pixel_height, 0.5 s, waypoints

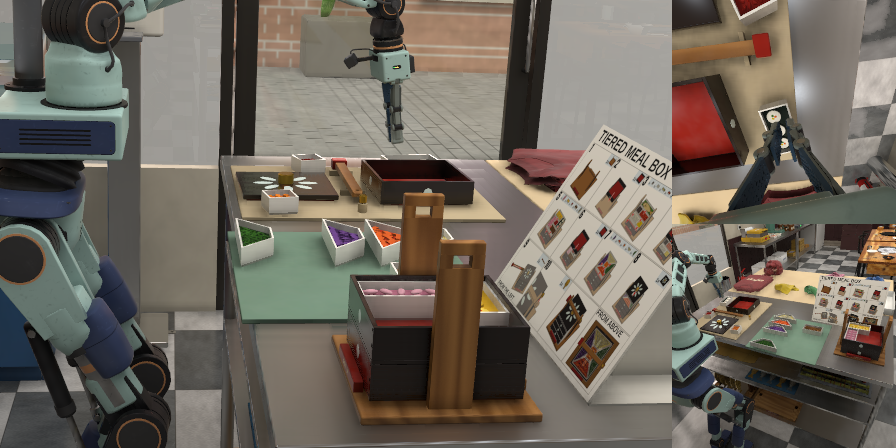R 152 486 2380, 14 99 4, -28 0 96, 11. Base. Camera 578, 1 28 96, 100 -5 0

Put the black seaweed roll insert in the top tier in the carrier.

R394132092500500500500 B500508500
